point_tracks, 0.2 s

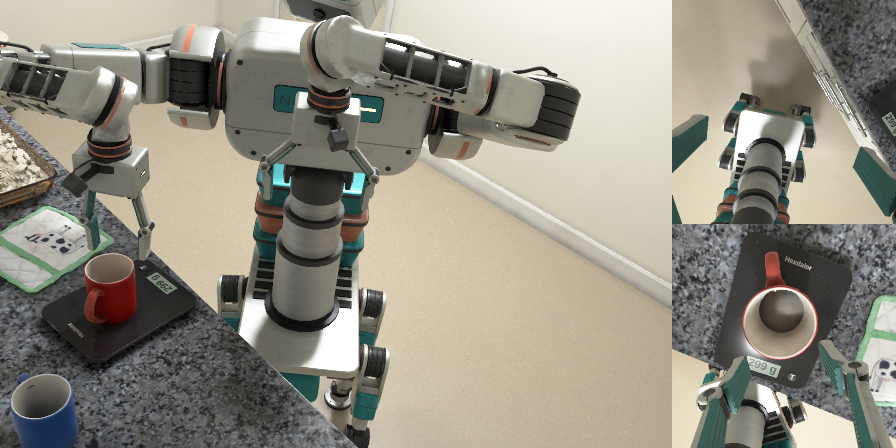R -362 32 1130, -12 80 59, -98 -19 6, 75. L -33 -36 1107, -12 80 59, -99 -11 -5, 144. Camera 877, 12 -80 -59
0: (112.4, 182.4, 1.059)
1: (145.2, 247.8, 1.127)
2: (90.5, 237.0, 1.133)
10: (322.9, 136.6, 1.036)
11: (264.7, 195.0, 1.103)
12: (364.4, 206.3, 1.112)

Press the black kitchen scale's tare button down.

0: (130.3, 172.7, 1.116)
1: (150.1, 232.5, 1.187)
2: (119.9, 226.7, 1.191)
10: (322.7, 136.3, 1.037)
11: (264.5, 194.8, 1.103)
12: (364.3, 206.0, 1.112)
